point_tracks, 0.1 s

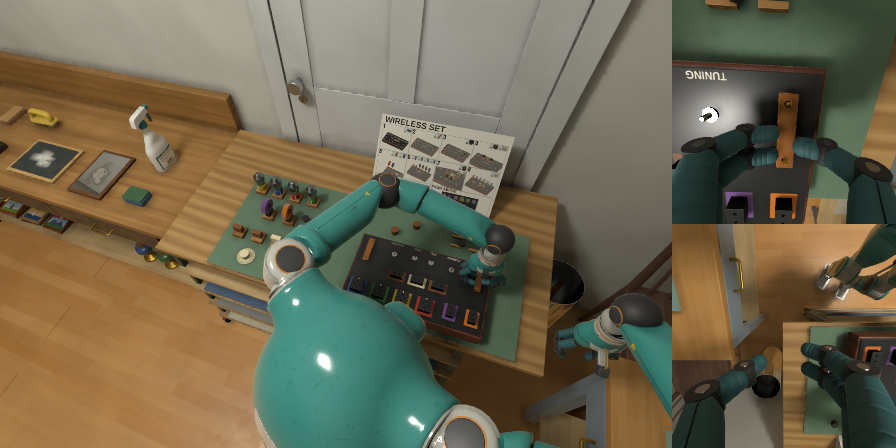R 536 286 849, 9 56 82, -95 -21 24, 36, tips 0 -27 146, 12 26 147, -12 26 147. L 411 168 1105, 9 56 82, 93 25 -27, 12, tips 0 17 129, 12 -12 131, -12 -12 130. Base. Camera 1118, -8 -56 -82
0: (602.1, 334.2, 0.750)
1: (589.5, 355.0, 0.842)
2: (562.0, 347.7, 0.856)
3: (0.000, -0.027, 0.146)
4: (0.012, 0.026, 0.147)
5: (-0.012, 0.026, 0.147)
10: (486.5, 261.2, 1.007)
11: (482.4, 282.6, 1.101)
12: (471.0, 279.4, 1.110)
13: (0.000, 0.017, 0.129)
14: (0.012, -0.012, 0.131)
15: (-0.012, -0.012, 0.130)
base: (0.000, 0.000, 0.000)

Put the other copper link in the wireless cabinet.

0: (602.1, 334.2, 0.750)
1: (589.6, 355.0, 0.842)
2: (561.9, 347.7, 0.856)
10: (486.1, 262.0, 1.010)
11: (479.9, 282.6, 1.106)
12: (472.8, 280.6, 1.111)
13: (0.000, 0.014, 0.128)
14: (0.012, -0.010, 0.129)
15: (-0.012, -0.010, 0.130)
